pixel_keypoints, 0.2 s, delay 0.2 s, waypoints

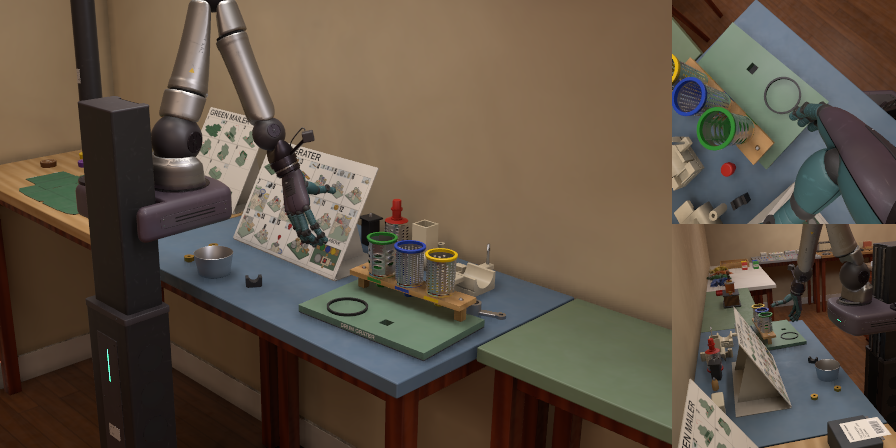R -16 -19 2151, 70 48 53, -16 82 -54, 96, tips 15 -24 116, 21 118 117, 4 118 118, -13 119 114, -28 115 94. Base. Camera 1759, 0 -95 -32

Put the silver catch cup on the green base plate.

R444449520487466514470523517t500500500i500500500m500499500r500500500l500501499 B501500500
